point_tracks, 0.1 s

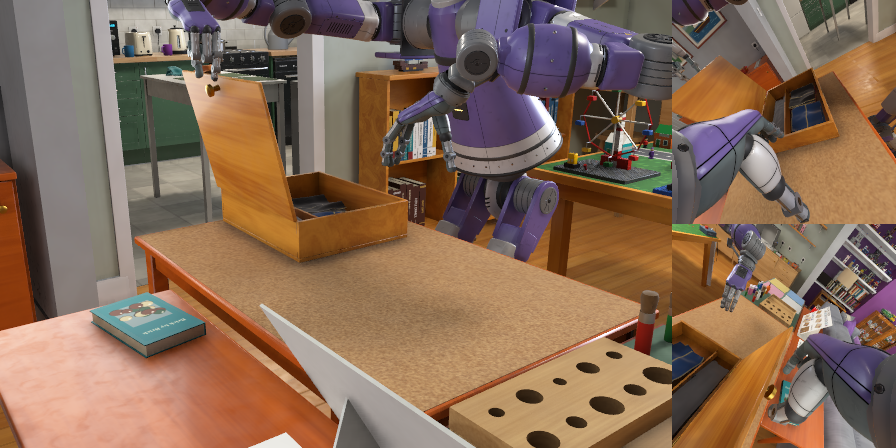R -244 -286 1265, 0 95 30, 57 25 -78, 33, tips 15 14 124, 15 80 125, 6 44 74, -10 40 66. L 157 -113 1231, 1 95 30, 81 17 -56, 96, tips 15 12 123, 21 -104 125, 4 -106 125, -13 -107 122. Base. Camera 1239, -1 -95 -30
0: (201.7, 4.4, 1.229)
1: (200.0, 70.3, 1.286)
2: (211.8, 72.3, 1.245)
3: (0.015, 0.014, 0.124)
4: (0.015, 0.080, 0.125)
5: (0.006, 0.044, 0.074)
6: (-0.010, 0.040, 0.066)
10: (422.7, 95.0, 1.195)
11: (449.4, 164.9, 1.198)
12: (393.5, 157.6, 1.263)
13: (0.015, 0.012, 0.123)
14: (0.021, -0.104, 0.125)
15: (0.004, -0.106, 0.125)
16: (-0.013, -0.107, 0.122)
base: (0.000, 0.000, 0.000)

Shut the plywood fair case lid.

0: (202.0, 7.2, 1.230)
1: (200.2, 72.9, 1.287)
2: (212.1, 75.0, 1.246)
4: (0.015, 0.081, 0.125)
6: (-0.010, 0.040, 0.065)
13: (0.016, 0.013, 0.123)
14: (0.021, -0.105, 0.125)
15: (0.004, -0.107, 0.125)
16: (-0.013, -0.107, 0.121)
